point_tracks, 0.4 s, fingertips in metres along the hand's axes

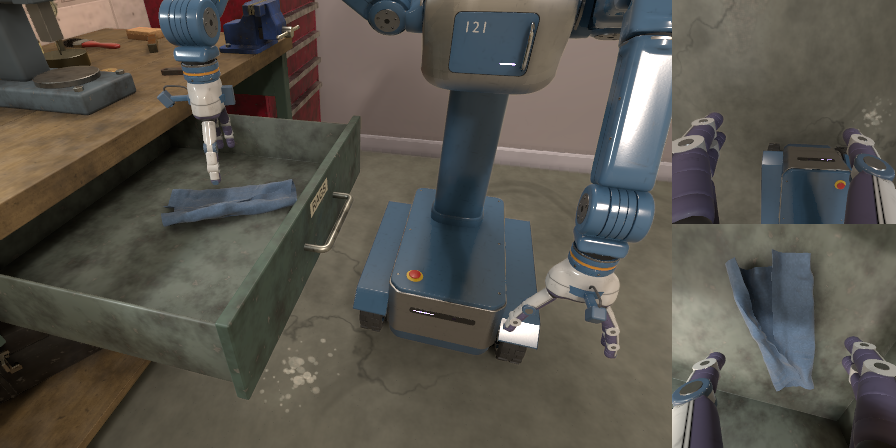R -221 -128 771, 3 81 59, -11 -58 81, 126, tips 0 -75 145, 12 74 147, -12 74 146. L 367 181 661, 1 83 55, -95 -16 25, 126, tips 0 75 145, 12 -74 147, -12 -74 147. Camera 1085, -3 -81 -59
0: (205.7, 93.7, 0.701)
1: (214.2, 174.7, 0.712)
2: (223.8, 140.4, 0.830)
3 thumb: (0.000, -0.075, 0.145)
4 index: (0.012, 0.074, 0.147)
5 middle: (-0.012, 0.074, 0.146)
10: (582.5, 277.6, 0.595)
11: (510.8, 323.1, 0.680)
12: (608.1, 343.4, 0.643)
13 thumb: (0.000, 0.075, 0.145)
14 index: (0.012, -0.074, 0.147)
15 middle: (-0.012, -0.074, 0.147)

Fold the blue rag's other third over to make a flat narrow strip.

0: (206.0, 96.0, 0.704)
1: (216.6, 173.7, 0.724)
2: (222.3, 144.5, 0.824)
3 thumb: (0.000, -0.062, 0.145)
4 index: (0.012, 0.061, 0.147)
5 middle: (-0.012, 0.059, 0.147)
10: (582.4, 277.6, 0.595)
11: (510.8, 323.2, 0.680)
12: (608.2, 343.4, 0.643)
